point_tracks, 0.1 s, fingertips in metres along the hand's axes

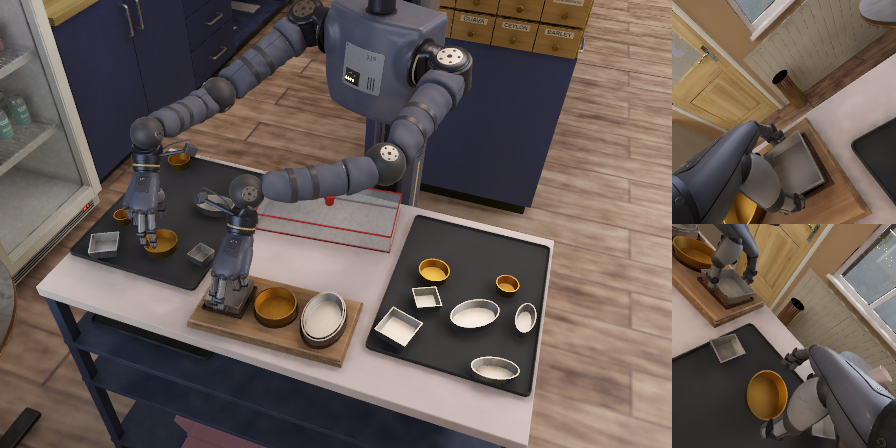R -423 9 1411, -2 74 68, -7 68 -73, 88, tips 15 -5 124, 24 98 125, 6 98 125, -10 40 66, -22 39 60. L -231 142 1299, -2 74 68, 28 -64 71, 78, tips 15 -1 124, 24 -94 126, 6 -94 125, -10 -43 56, -22 -42 51. Base. Camera 1039, 2 -74 -68
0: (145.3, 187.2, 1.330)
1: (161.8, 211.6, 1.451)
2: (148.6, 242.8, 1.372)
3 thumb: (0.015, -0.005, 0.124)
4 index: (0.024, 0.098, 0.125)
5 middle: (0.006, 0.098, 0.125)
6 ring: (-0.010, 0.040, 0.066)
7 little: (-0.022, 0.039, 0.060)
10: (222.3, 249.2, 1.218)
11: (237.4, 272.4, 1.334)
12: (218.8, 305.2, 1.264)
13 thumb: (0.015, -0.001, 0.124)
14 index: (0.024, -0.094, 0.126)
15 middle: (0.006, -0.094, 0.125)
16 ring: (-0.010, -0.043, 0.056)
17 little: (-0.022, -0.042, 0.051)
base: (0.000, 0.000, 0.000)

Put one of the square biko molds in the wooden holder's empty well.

0: (145.3, 187.1, 1.330)
1: (161.9, 211.5, 1.451)
2: (148.6, 242.7, 1.371)
7 little: (-0.021, 0.039, 0.060)
10: (222.3, 250.4, 1.221)
11: (236.1, 275.7, 1.332)
12: (220.1, 303.8, 1.272)
13 thumb: (0.015, -0.002, 0.124)
16 ring: (-0.011, -0.043, 0.056)
17 little: (-0.021, -0.041, 0.051)
